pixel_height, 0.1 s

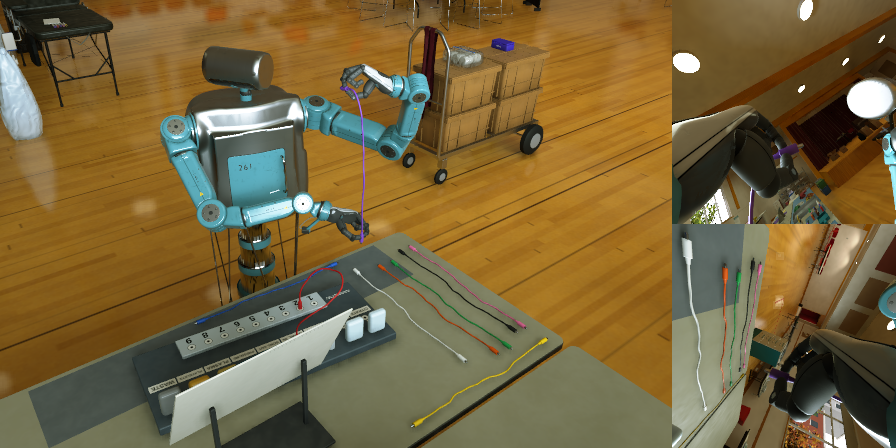R 92 1010 1531, 62 43 -65, 73 0 69, 2, tips 18 34 106, 19 56 108, 6 45 62. L 21 564 1625, -88 44 -21, 42 90 10, 2, tips 17 -34 106, 19 -56 107, 6 -45 63. Base. Camera 1244, 0 53 85, 100 0 0

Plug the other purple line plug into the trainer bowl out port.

R363237234500500500498t500504498i501494497m500500500 L342089679500500500498t501493497i501507496m500500500 B511441549
